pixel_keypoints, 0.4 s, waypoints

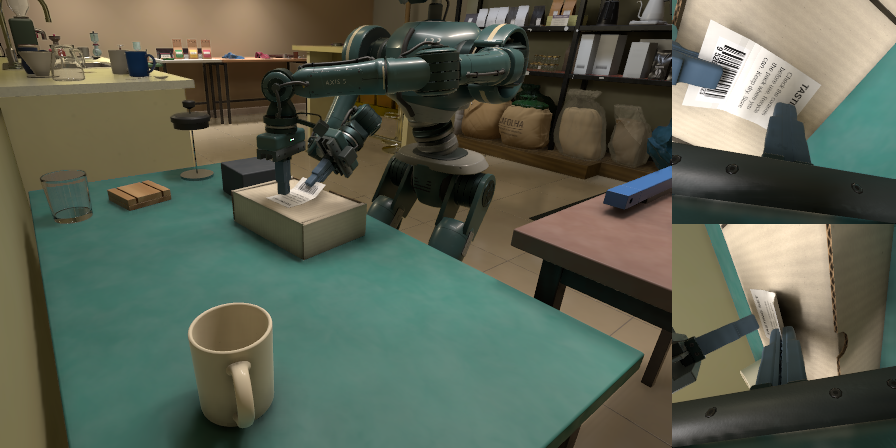R -53 -93 949, -60 74 -29, 40 60 69, 0. L -111 -76 896, -1 92 40, -45 35 -82, 0. Base. Camera 397, 2 -92 -40

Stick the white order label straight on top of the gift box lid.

R507384500475435503476441498 L445374509444459505451454511 B500500500
